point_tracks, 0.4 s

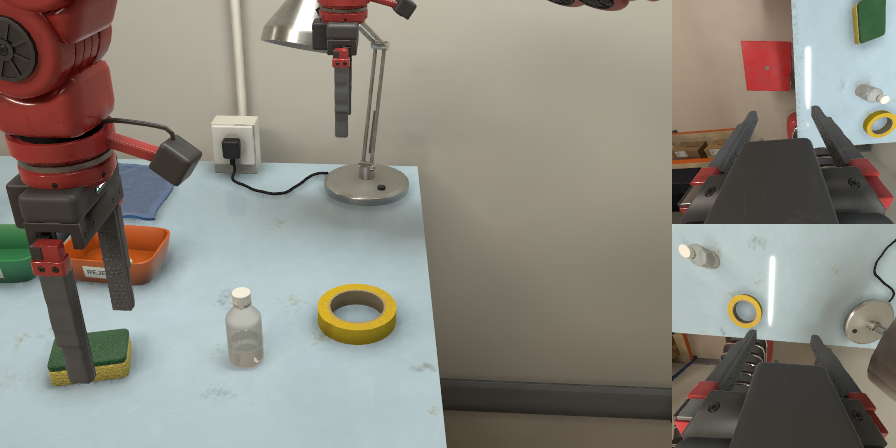R 11 -153 960, 0 88 48, 6 -48 87, 80. L -186 84 539, 0 88 48, 6 -48 87, 80. Camera 589, 0 -88 -48
0: (342.6, 30.4, 0.902)
1: (340.4, 128.4, 0.916)
2: (344.2, 104.3, 1.003)
10: (73.5, 193.0, 0.481)
11: (122.8, 292.1, 0.583)
12: (77.0, 369.8, 0.495)

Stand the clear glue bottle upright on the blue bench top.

0: (326.3, 75.2, 0.840)
1: (317.1, 179.2, 0.854)
2: (320.3, 148.9, 0.941)
10: (73.8, 193.7, 0.481)
11: (123.0, 292.6, 0.582)
12: (77.2, 370.5, 0.495)
